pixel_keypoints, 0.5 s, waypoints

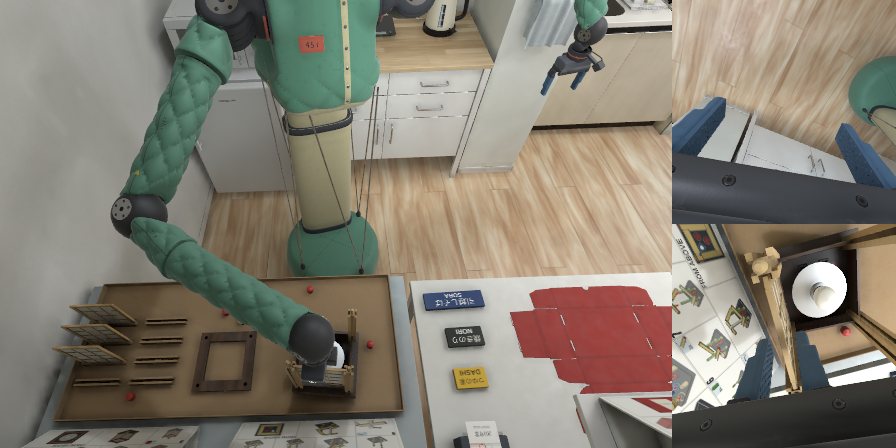R -39 332 855, 3 57 82, 8 -82 57, 24. L 805 -489 1322, 3 57 82, -97 21 -11, 110. Base. Camera 1146, -3 -57 -82

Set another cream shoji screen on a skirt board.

R442677476 L737250500704301500736292500 B500500500
